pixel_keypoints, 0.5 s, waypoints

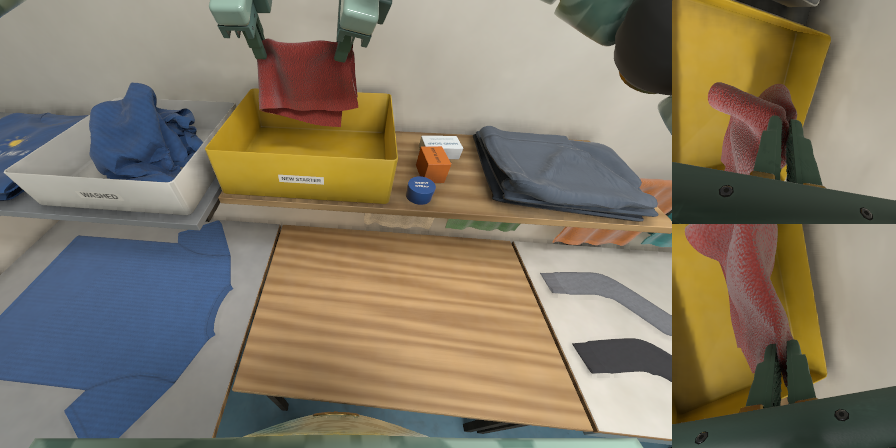R 10 -304 461, -22 14 97, 6 -99 15, 8. L -136 -316 473, 5 18 98, 7 -98 17, 7. Base. Head 0 48. Camera 824, 0 -67 -74

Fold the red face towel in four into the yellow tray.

R524188664505265632506248623 L412182659435247620435263630 B500500500
